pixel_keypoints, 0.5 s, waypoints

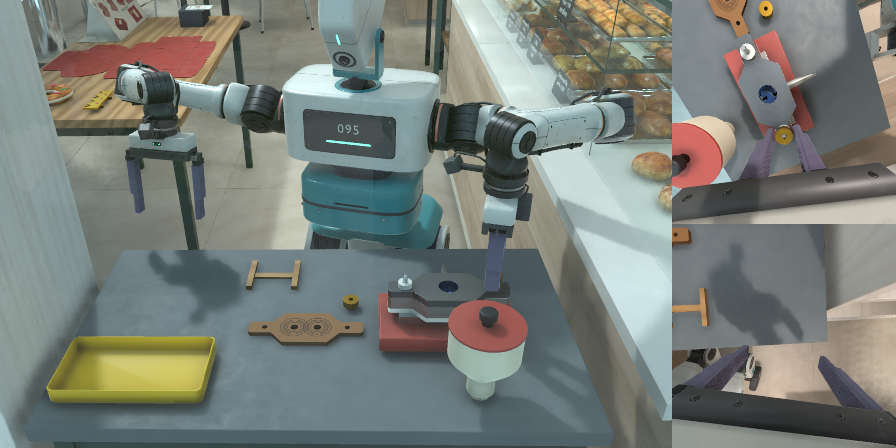R -354 -31 1402, -1 92 40, -97 -10 21, 128. L 268 88 1123, 3 85 52, 30 -50 81, 36. Base. Camera 788, -3 -85 -52

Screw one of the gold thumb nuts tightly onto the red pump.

R328396500 L662484500653565493657584506 B500500500
